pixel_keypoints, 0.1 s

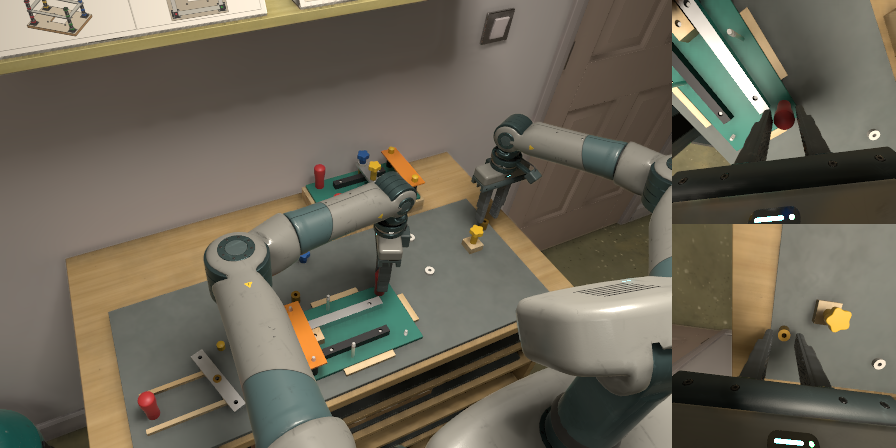R 392 -24 1361, -3 69 72, -91 28 -30, 35. L 104 123 1189, -2 69 72, -1 -72 69, 38. Base. Camera 1014, 3 -69 -72

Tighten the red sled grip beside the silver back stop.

R660433500 L549527500540568495548590505 B500500500
